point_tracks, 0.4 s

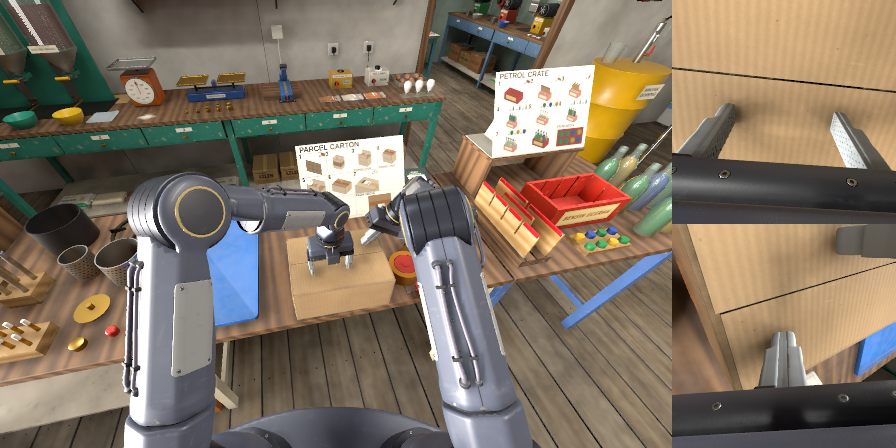R 91 50 832, -54 57 61, -83 -25 -50, 0. L -15 119 764, -1 66 75, 98 -15 14, 90. Base. Head 0 45. Camera 1593, 0 -71 -71
0: (391.0, 216.0, 0.759)
1: (367.2, 240.0, 0.837)
2: (362.1, 238.5, 0.827)
10: (329.2, 239.1, 0.674)
11: (348.5, 262.3, 0.772)
12: (310.1, 268.9, 0.757)
base: (0.000, 0.000, 0.000)
head: (0.000, 0.785)

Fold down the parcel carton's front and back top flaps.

0: (399.2, 202.5, 0.703)
1: (382.7, 229.0, 0.801)
2: (365.5, 226.1, 0.776)
10: (327.9, 229.7, 0.635)
11: (350.2, 254.8, 0.732)
12: (309.4, 259.3, 0.726)
